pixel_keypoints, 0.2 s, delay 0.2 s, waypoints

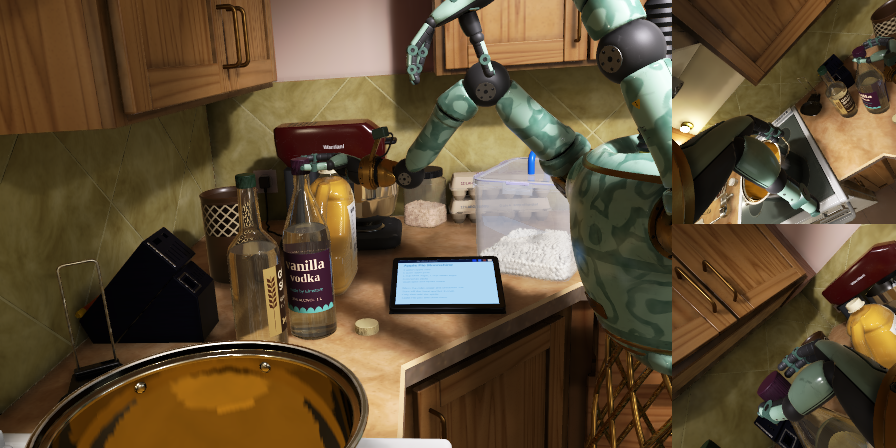R -61 -111 1188, -98 8 -19, -21 -24 95, 47, tips 13 8 104, 18 67 106, 3 67 105. L 153 -200 837, 7 96 26, 100 -8 2, 81, tips 13 10 103, 18 -89 104, 3 -89 105. Camera 1448, -7 -96 -26

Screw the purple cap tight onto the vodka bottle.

R528405500470415502464407498t499503500i500502500m500502500 L613137498652269499576278499
